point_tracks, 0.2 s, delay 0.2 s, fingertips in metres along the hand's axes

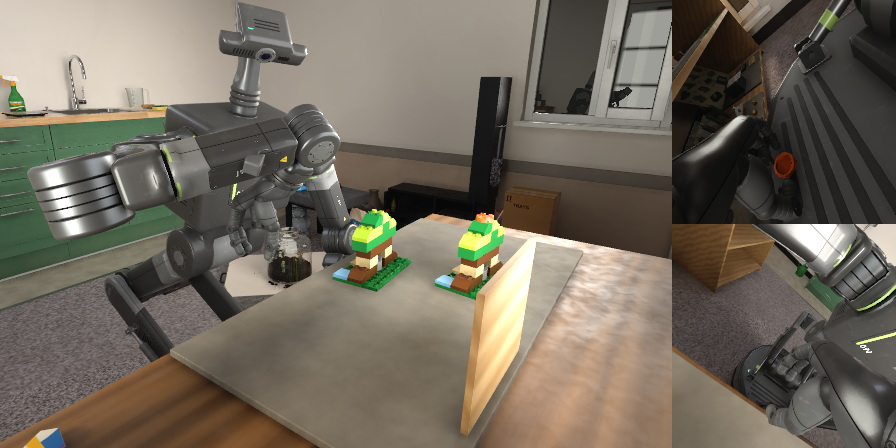R -135 43 740, -1 95 31, -84 -17 51, 42, tips 16 19 124, 24 76 125, 6 75 125, -10 40 66, -21 39 60. L -127 523 1188, -1 95 31, 46 -27 85, 27, tips 16 -18 107, 16 -76 107, 6 -44 74, -10 -40 66, -22 -39 60. Base. Camera 1117, 1 -95 -31
0: (251.4, 178.7, 0.703)
1: (269.0, 252.0, 0.724)
2: (241.9, 244.7, 0.756)
3 thumb: (0.016, 0.019, 0.124)
4 index: (0.024, 0.076, 0.125)
5 middle: (0.006, 0.075, 0.125)
6 ring: (-0.010, 0.040, 0.066)
7 little: (-0.021, 0.039, 0.060)
10: (287.4, 378.2, 1.151)
11: (293.1, 409.9, 1.208)
12: (283.6, 421.0, 1.168)
13 thumb: (0.016, -0.018, 0.107)
14 index: (0.016, -0.076, 0.107)
15 middle: (0.006, -0.044, 0.074)
16 ring: (-0.010, -0.040, 0.066)
17 little: (-0.022, -0.039, 0.060)
base: (0.000, 0.000, 0.000)

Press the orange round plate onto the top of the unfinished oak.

0: (251.4, 178.7, 0.703)
1: (267.4, 251.6, 0.726)
2: (243.5, 245.2, 0.754)
3 thumb: (0.062, 0.098, 0.078)
4 index: (0.026, 0.139, 0.102)
5 middle: (0.004, 0.148, 0.107)
6 ring: (-0.019, 0.137, 0.104)
7 little: (-0.039, 0.107, 0.096)
15 middle: (0.006, -0.044, 0.075)
17 little: (-0.021, -0.039, 0.060)
